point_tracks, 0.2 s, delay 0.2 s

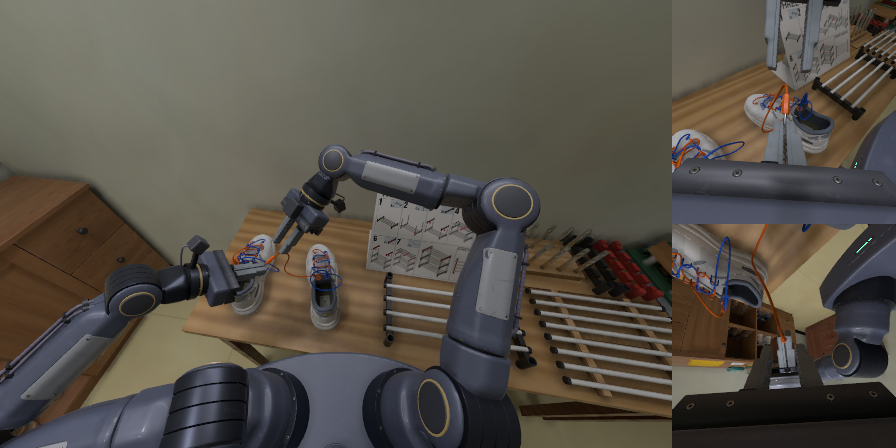R -127 46 525, -59 78 23, 59 60 -54, 28. L -182 109 535, 67 0 74, 59 61 -53, 2. Base. Head 0 49. Camera 1537, 0 -66 -75
0: (309.5, 201.8, 0.498)
1: (276.2, 236.3, 0.538)
2: (285.6, 249.5, 0.512)
10: (203.1, 277.8, 0.446)
11: (260.7, 271.8, 0.529)
12: (257.0, 265.2, 0.541)
base: (0.000, 0.000, 0.000)
head: (-0.001, 0.849)

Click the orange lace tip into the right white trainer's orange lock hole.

0: (303.1, 211.8, 0.503)
1: (270.4, 244.8, 0.543)
2: (279.4, 258.5, 0.518)
10: (203.0, 277.7, 0.446)
11: (260.5, 271.5, 0.529)
12: (257.0, 265.5, 0.540)
head: (0.001, 0.849)
